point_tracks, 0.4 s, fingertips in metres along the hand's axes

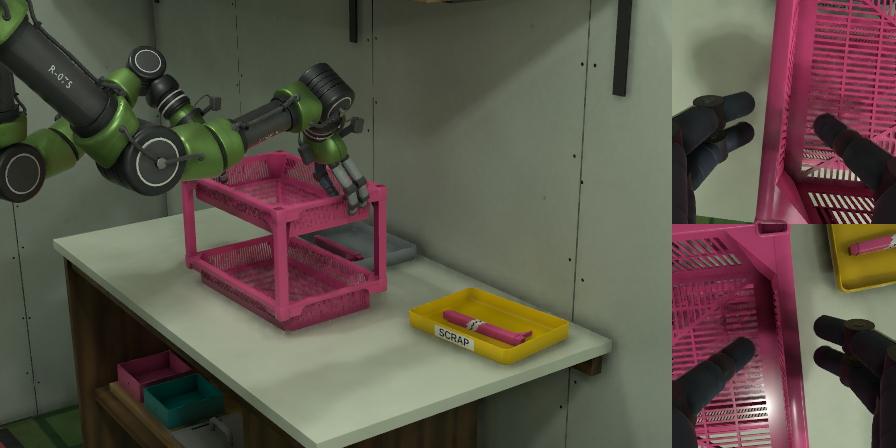R 17 -42 1852, 34 82 46, 58 21 -79, 40, tips 0 -29 146, 12 28 147, -12 28 147. L -238 -102 2060, 37 75 55, 60 27 -76, 40, tips 0 29 145, 12 -28 146, -12 -28 147. Base. Camera 758, -2 -95 -31
0: (321.1, 140.9, 1.796)
1: (334.9, 196.0, 1.876)
2: (354.8, 202.5, 1.828)
3 thumb: (0.000, -0.029, 0.146)
4 index: (0.012, 0.028, 0.147)
5 middle: (-0.012, 0.028, 0.147)
10: (185.8, 121.5, 1.993)
11: (221.0, 174.3, 2.037)
12: (205.4, 167.3, 2.082)
13 thumb: (0.000, 0.029, 0.145)
14 index: (0.012, -0.028, 0.146)
15 middle: (-0.012, -0.028, 0.147)
base: (0.000, 0.000, 0.000)

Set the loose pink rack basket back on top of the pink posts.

0: (287.2, 114.9, 1.734)
1: (306.2, 171.7, 1.815)
2: (326.0, 177.2, 1.767)
4 index: (0.012, 0.029, 0.147)
10: (166.8, 85.2, 1.994)
11: (206.2, 136.2, 2.038)
12: (190.8, 131.0, 2.084)
14 index: (0.012, -0.029, 0.146)
